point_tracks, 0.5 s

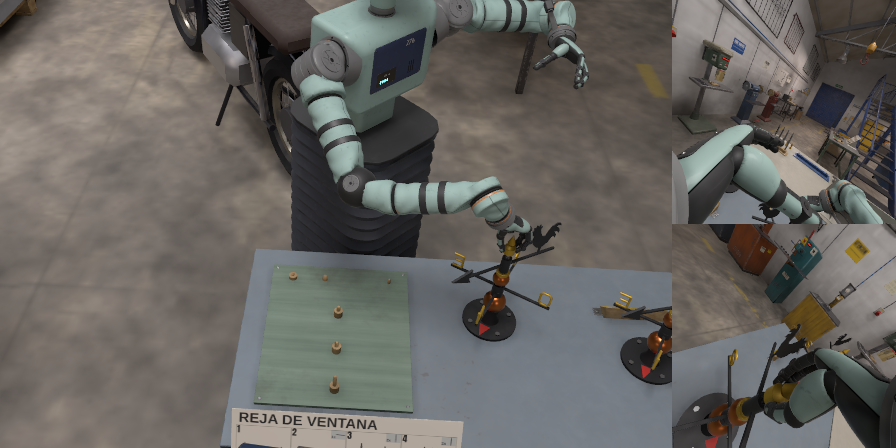R 400 54 1591, -4 73 69, 98 -9 15, 20, tips 13 22 104, 20 54 105, 6 55 105. L 499 -338 1563, -62 71 -34, -76 -44 47, 81, tips 13 10 103, 18 -89 104, 3 -89 105. Base. Camera 2124, 4 -73 -68
0: (520.8, 207.9, 1.509)
1: (500.9, 247.4, 1.588)
2: (517.2, 245.8, 1.594)
3: (0.013, 0.022, 0.104)
4: (0.020, 0.054, 0.105)
5: (0.006, 0.055, 0.105)
10: (582.8, 40.4, 1.604)
11: (536.2, 65.6, 1.586)
12: (576.9, 80.9, 1.539)
13: (0.013, 0.010, 0.103)
14: (0.018, -0.089, 0.104)
15: (0.003, -0.089, 0.105)
base: (0.000, 0.000, 0.000)

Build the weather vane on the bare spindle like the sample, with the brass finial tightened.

0: (520.0, 211.0, 1.515)
1: (503.3, 249.3, 1.597)
2: (513.4, 249.4, 1.598)
3: (0.014, 0.036, 0.101)
4: (0.019, 0.048, 0.103)
5: (0.005, 0.048, 0.103)
10: (582.8, 40.3, 1.603)
11: (536.1, 65.7, 1.586)
12: (576.9, 80.9, 1.539)
